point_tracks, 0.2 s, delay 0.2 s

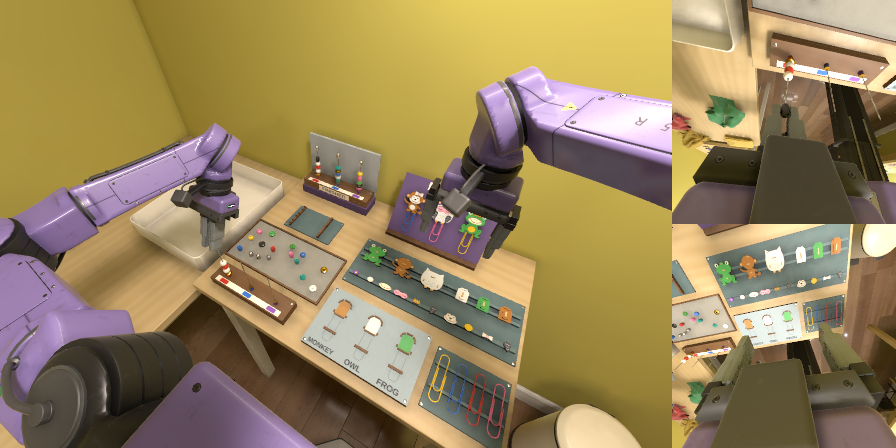R 198 18 481, 0 68 74, 85 39 -36, 94. L -273 40 646, -22 88 42, 86 38 -34, 12. Base. Camera 653, 0 -68 -74
0: (483.1, 175.6, 0.393)
1: (422.7, 220.2, 0.502)
2: (491.9, 248.3, 0.461)
10: (213.3, 190.9, 0.595)
11: (216.2, 244.1, 0.641)
12: (205.9, 238.3, 0.651)
base: (0.000, 0.000, 0.000)

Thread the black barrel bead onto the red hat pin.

0: (483.2, 175.6, 0.393)
1: (422.8, 220.2, 0.502)
2: (491.9, 248.3, 0.461)
10: (214.8, 196.4, 0.605)
11: (216.9, 248.2, 0.651)
12: (207.9, 243.0, 0.661)
